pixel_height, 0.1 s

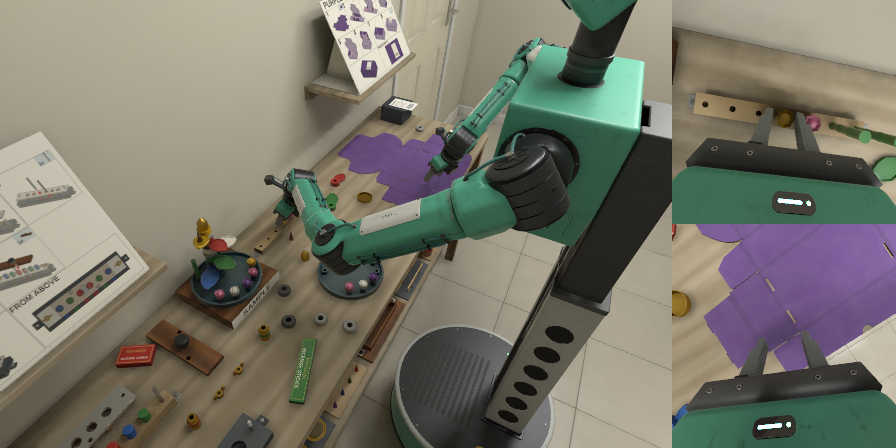R 349 894 1234, -24 91 35, 82 0 57, 50. L -181 931 1041, -37 91 21, 50 0 87, 32. Base. Camera 975, 0 67 74, 100 0 0

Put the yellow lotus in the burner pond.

R432175080 L281218044500500500499 B500500500
